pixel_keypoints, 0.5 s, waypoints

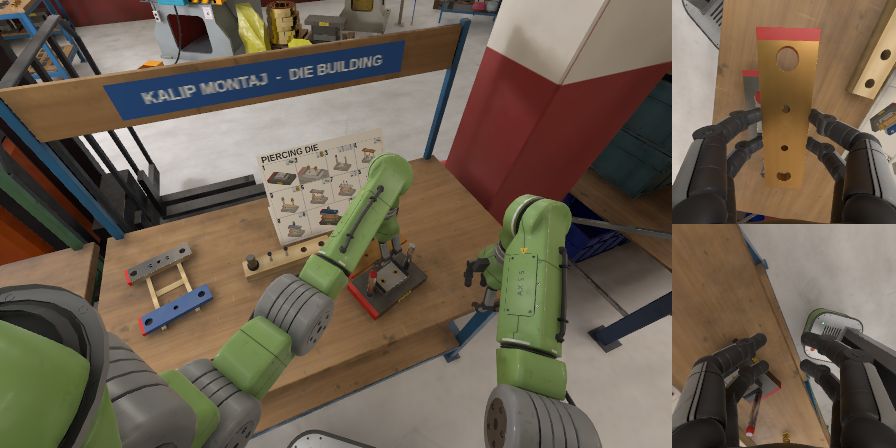R 331 158 686, 0 65 76, 2 76 -65, 37, tips 18 -26 146, 18 27 146, -18 27 147, -18 -27 147. L 100 68 768, -1 65 76, -60 -61 51, 45, tips 19 32 146, 18 -29 146, -18 -29 147, -18 32 146. Base. Camera 815, 0 -64 -77

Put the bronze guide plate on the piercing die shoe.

R664559500639587496647617503t500500500i500500500m500500500r500500500 L567497515553532509566552519t500471490i500538484m500538484r500460483 B500500500
